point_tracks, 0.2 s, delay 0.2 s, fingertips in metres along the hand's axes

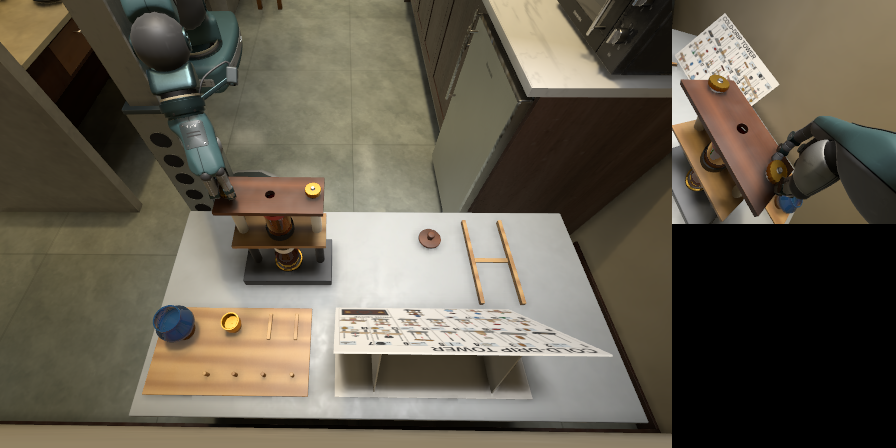R -202 -62 588, 1 54 84, 30 80 -51, 6, tips 2 31 124, 25 60 125, 7 45 69. Base. Camera 787, -1 -53 -85
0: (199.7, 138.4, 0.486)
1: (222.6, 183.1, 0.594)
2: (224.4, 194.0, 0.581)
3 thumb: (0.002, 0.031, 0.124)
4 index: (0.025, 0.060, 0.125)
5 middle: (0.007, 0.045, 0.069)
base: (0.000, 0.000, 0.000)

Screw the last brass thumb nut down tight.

0: (199.0, 138.3, 0.486)
1: (222.3, 184.4, 0.592)
2: (223.6, 192.7, 0.582)
3 thumb: (0.019, 0.047, 0.119)
4 index: (0.018, 0.048, 0.120)
5 middle: (0.007, 0.044, 0.069)
